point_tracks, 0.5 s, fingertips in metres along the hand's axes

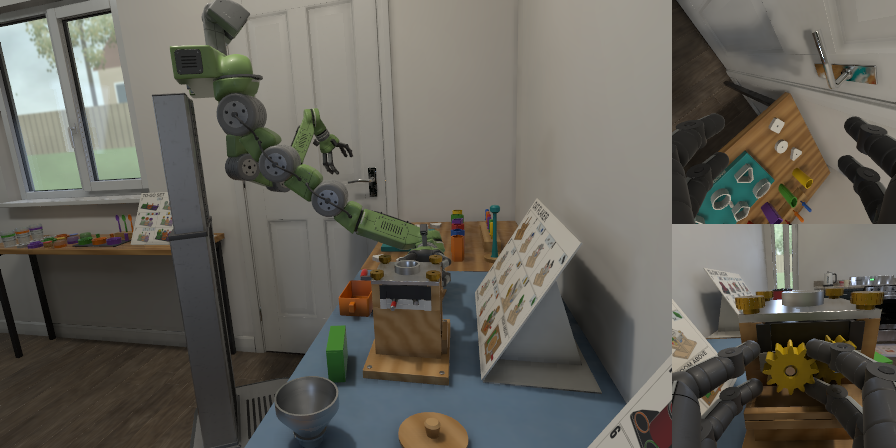R 197 118 940, -25 23 -94, -96 3 27, 36, tips 18 -27 146, 18 25 146, -18 25 146, -18 -27 146. L 23 -277 1896, 50 67 55, 56 -73 39, 98, tips 19 57 147, 18 -57 147, -18 -57 147, -18 57 147. Base. Camera 466, -8 -97 -21
0: (425.0, 258.5, 1.052)
1: (435.1, 275.2, 0.932)
2: (409.7, 275.2, 0.947)
3 thumb: (0.018, -0.027, 0.146)
4 index: (0.018, 0.025, 0.146)
5 middle: (-0.018, 0.025, 0.146)
6 ring: (-0.018, -0.027, 0.146)
10: (326.7, 141.6, 1.831)
11: (347.2, 153.5, 1.919)
12: (332.9, 171.0, 1.873)
13 thumb: (0.019, 0.057, 0.147)
14 index: (0.018, -0.057, 0.147)
15 middle: (-0.018, -0.057, 0.147)
16 ring: (-0.018, 0.057, 0.147)
base: (0.000, 0.000, 0.000)

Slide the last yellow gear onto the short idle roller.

0: (424.2, 257.0, 1.065)
1: (434.2, 273.3, 0.945)
2: (408.7, 273.3, 0.960)
3 thumb: (0.018, -0.022, 0.147)
4 index: (0.018, 0.032, 0.147)
5 middle: (-0.018, 0.024, 0.147)
6 ring: (-0.018, -0.023, 0.147)
10: (326.5, 141.6, 1.831)
11: (347.1, 153.4, 1.919)
12: (332.7, 171.0, 1.873)
